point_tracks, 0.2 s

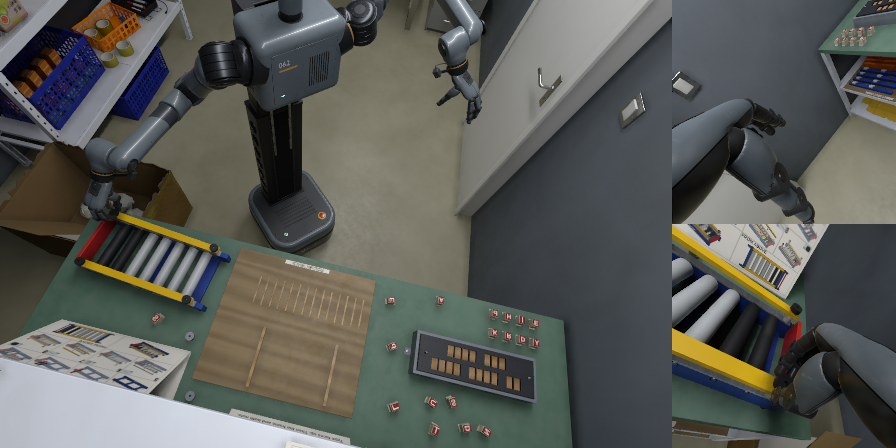R -736 -38 1135, -9 43 90, -47 78 -42, 16, tips 15 31 123, 25 60 123, 6 66 124, -14 43 56. L 411 -391 1177, -9 43 90, -85 -51 16, 96, tips 17 13 122, 29 -106 123, 6 -107 125, -18 -107 121. Base. Camera 1178, 9 -43 -90
0: (93.6, 193.2, 1.028)
1: (117.3, 207.5, 1.143)
2: (109.4, 215.7, 1.128)
3: (0.015, 0.031, 0.123)
4: (0.025, 0.060, 0.123)
5: (0.006, 0.066, 0.124)
6: (-0.014, 0.043, 0.056)
10: (470.1, 81.6, 1.069)
11: (439.4, 101.9, 1.186)
12: (469.8, 117.3, 1.168)
13: (0.017, 0.013, 0.122)
14: (0.029, -0.106, 0.123)
15: (0.006, -0.107, 0.125)
16: (-0.018, -0.107, 0.121)
base: (0.000, 0.000, 0.000)

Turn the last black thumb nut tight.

0: (93.4, 193.2, 1.028)
1: (115.6, 209.2, 1.140)
2: (111.0, 213.9, 1.131)
3: (0.022, 0.050, 0.116)
4: (0.024, 0.054, 0.121)
5: (0.006, 0.055, 0.120)
6: (-0.013, 0.043, 0.056)
10: (470.0, 81.6, 1.069)
11: (439.3, 101.8, 1.186)
12: (469.7, 117.3, 1.168)
